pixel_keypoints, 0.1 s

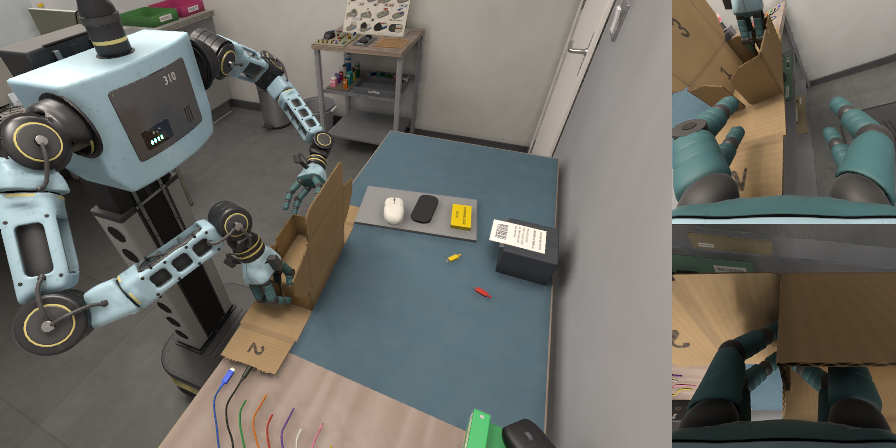R -119 161 792, 37 76 53, 35 -64 68, 0, tips 19 -4 129, 19 10 128, -19 7 128, -19 -7 128. L -88 -49 1006, -19 87 -45, -81 11 58, 91, tips 19 54 131, 19 -54 131, -19 -53 131, -19 54 131. Base. Camera 1467, -6 -74 -67

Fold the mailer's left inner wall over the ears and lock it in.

R421553506445615505449605505t501505499i500490496m500492496r500509496 L472419527453478535478461519t500500500i500500500m500500500r500501500 B500500500
